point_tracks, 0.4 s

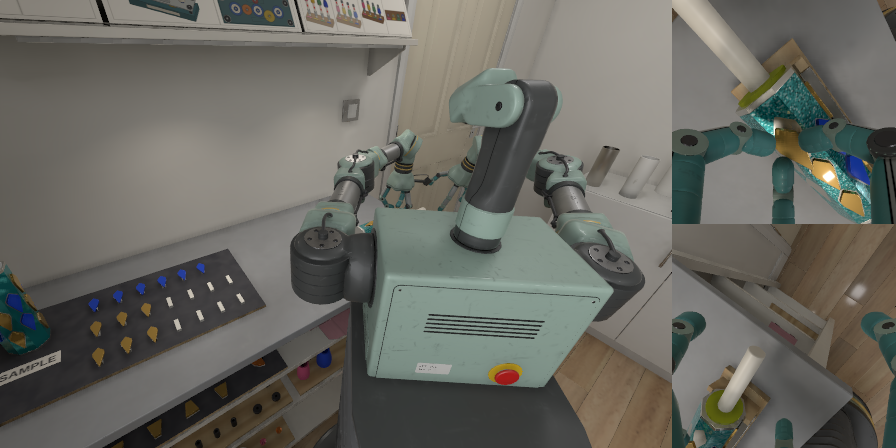R 416 -105 1175, -28 61 74, 54 74 -40, 138, tips 0 -77 146, 66 38 147, -66 38 147. L 216 -53 1105, -5 84 54, 48 50 -72, 19, tips 0 21 133, 14 -8 132, -13 -8 133. Base. Camera 659, 5 -84 -54
0: (462.1, 172.6, 1.085)
1: (430.0, 181.4, 1.206)
2: (458.2, 210.4, 1.143)
3: (0.000, -0.077, 0.146)
4: (0.066, 0.038, 0.147)
5: (-0.066, 0.038, 0.147)
10: (400.5, 177.5, 1.040)
11: (398.4, 210.7, 1.091)
12: (391.6, 205.7, 1.119)
13: (0.000, 0.021, 0.133)
14: (0.014, -0.008, 0.132)
15: (-0.013, -0.008, 0.133)
base: (0.000, 0.000, 0.000)

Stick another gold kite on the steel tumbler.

0: (462.1, 172.6, 1.085)
1: (429.9, 181.4, 1.206)
2: (458.3, 210.4, 1.143)
3: (0.000, -0.078, 0.147)
4: (0.067, 0.038, 0.147)
5: (-0.066, 0.039, 0.147)
10: (399.6, 183.3, 1.053)
11: (396.2, 215.0, 1.108)
12: (392.1, 211.9, 1.125)
13: (0.000, 0.014, 0.128)
14: (0.012, -0.003, 0.130)
15: (-0.011, -0.003, 0.131)
